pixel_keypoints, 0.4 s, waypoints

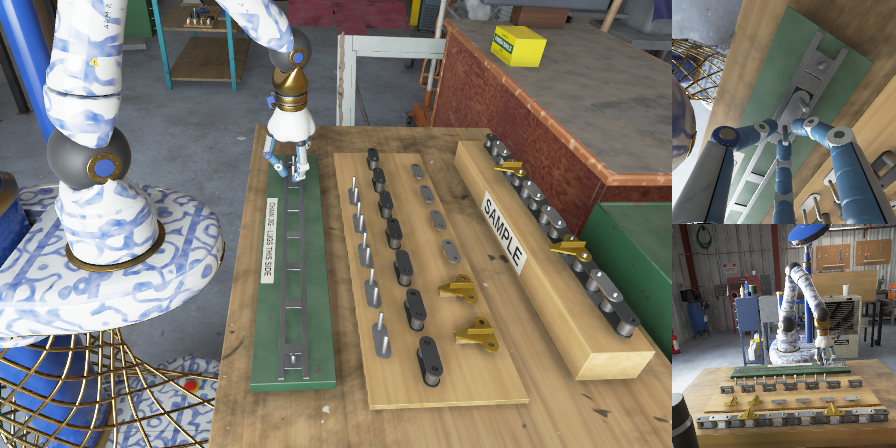R -91 -111 949, -5 75 66, 100 3 4, 18, tips 0 -17 146, 15 9 146, -15 9 146. Base. Camera 533, 5 -80 -60

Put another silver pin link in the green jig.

R455326485446406486467407486t500497500i501501500m499501500 B500500500
